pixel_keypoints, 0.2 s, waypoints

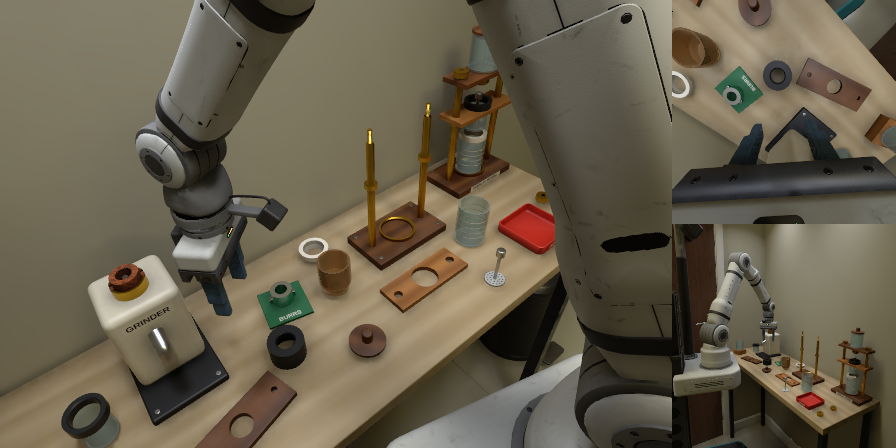R -144 88 598, 7 75 66, -15 66 -74, 54. Camera 608, -7 -75 -65

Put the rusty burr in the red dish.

R294450446347533450307590455
